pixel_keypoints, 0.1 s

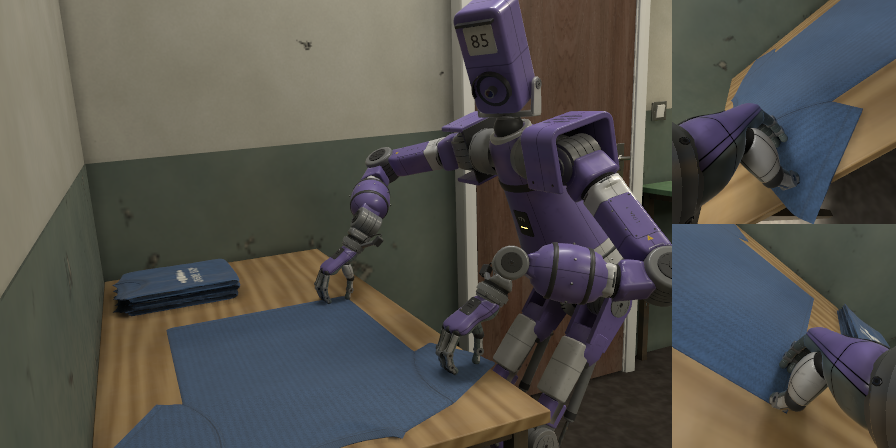R 4 203 1636, 6 98 21, -94 13 -33, 41, tips 15 18 124, 21 75 126, 4 75 125, -12 76 122. L 257 280 1201, 6 97 22, 94 -13 32, 50, tips 15 -14 125, 21 -79 125, 4 -79 125, -12 -80 122. Base. Camera 1361, -7 -97 -21

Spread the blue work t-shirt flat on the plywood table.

R498547500509606500491611501t500506500i500496500m500499500r500493500 L622621501636699499611708502t501491499i500504500m500503500r500506500 B500500500
